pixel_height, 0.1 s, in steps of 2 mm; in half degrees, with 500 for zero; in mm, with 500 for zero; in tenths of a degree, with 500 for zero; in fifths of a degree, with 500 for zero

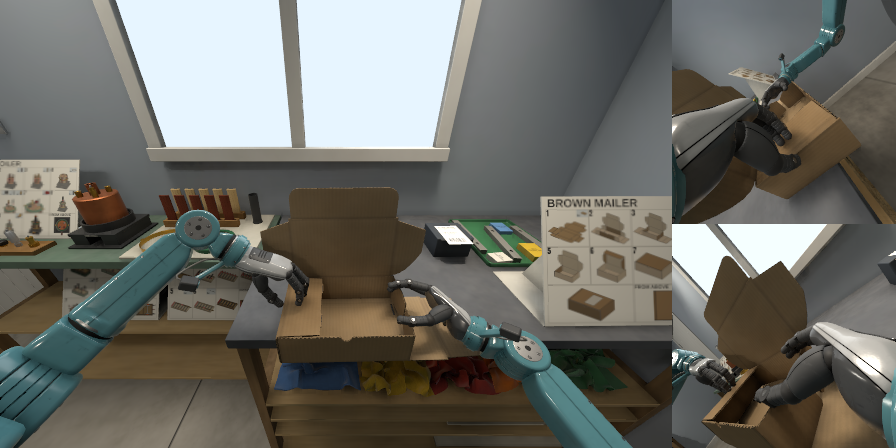R 134 382 341, -100 4 -2, -2 -12 99, 70, tips 23 7 125, 21 91 125, 8 91 125. L -102 372 343, 24 97 1, -97 24 -1, 27, tips 15 -26 125, 21 -68 125, 4 -68 125. Base. Head 0 29. Camera 1260, 0 48 88, 100 0 0

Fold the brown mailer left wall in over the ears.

R396307433498500500505t493496500i500500500m496501500 L290305428509498517499t500500500i500499501m500501500 B500500500
